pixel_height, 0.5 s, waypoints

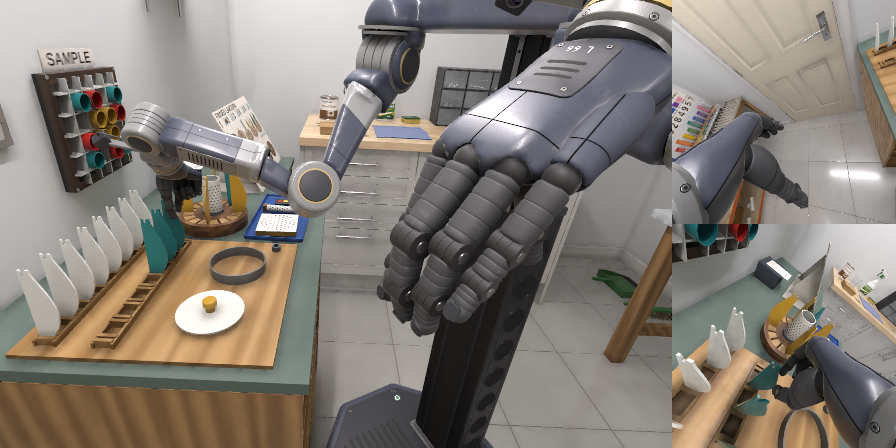R -342 355 753, -7 100 1, 1 -1 100, 7, tips 15 31 125, 16 62 125, 6 44 74, -10 40 66, -22 39 60. L 94 127 202, 0 100 0, 89 0 46, 96, tips 15 12 123, 21 -106 124, 4 -106 125, -13 -107 122, -28 -104 102. Base. Camera 485, 2 44 90, 100 -5 0

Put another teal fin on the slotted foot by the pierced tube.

R172212122499499500499t500500500i500500500m500500500r500500500l501500499 L470265358500500500500 B500500500
